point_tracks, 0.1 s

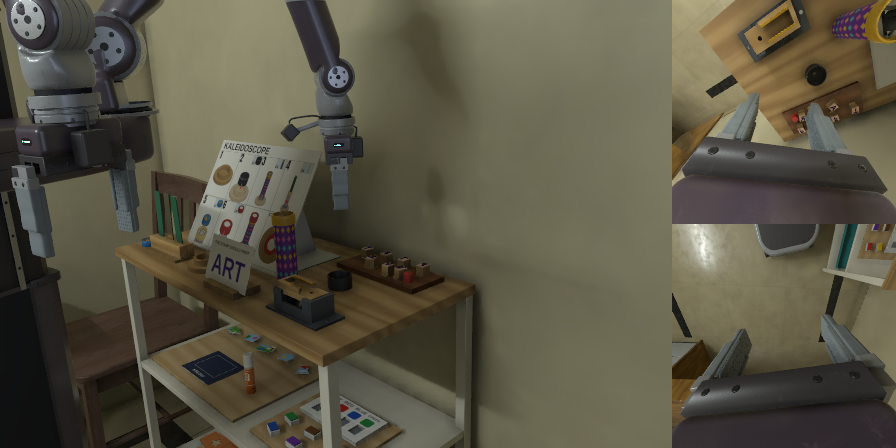R -278 9 649, 5 96 27, 58 -25 78, 94. L 8 -48 1094, 5 96 26, -4 -26 96, 64. Base. Camera 459, -5 -96 -27
0: (68.3, 122.9, 0.617)
1: (36.9, 245.1, 0.605)
2: (130.1, 218.8, 0.693)
10: (336.1, 133.9, 1.062)
11: (338.5, 193.1, 1.134)
12: (340.5, 202.8, 1.054)
base: (0.000, 0.000, 0.000)

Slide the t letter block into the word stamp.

0: (68.1, 123.0, 0.616)
1: (36.6, 245.2, 0.604)
2: (129.9, 218.9, 0.693)
10: (340.8, 145.0, 1.127)
11: (341.2, 200.3, 1.198)
12: (349.4, 209.5, 1.121)
